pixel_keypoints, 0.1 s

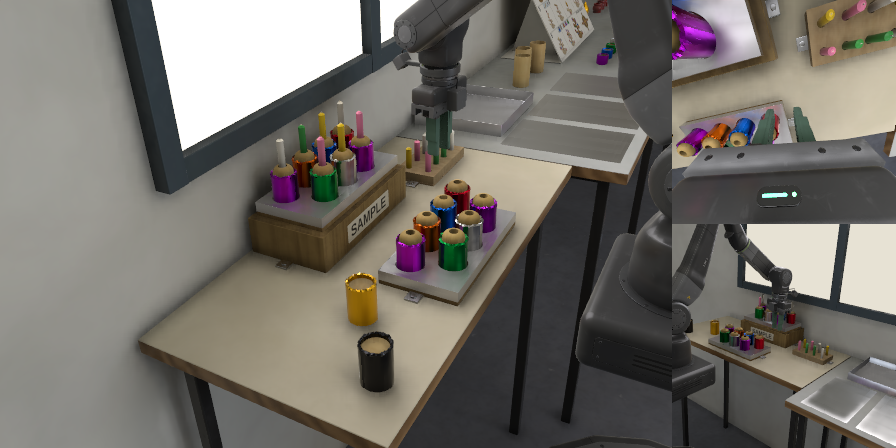R 190 -146 1181, 7 87 49, 65 -41 64, 27. Base. Camera 607, -7 -86 -50

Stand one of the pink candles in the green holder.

R593281546586378544599365544 B500500500
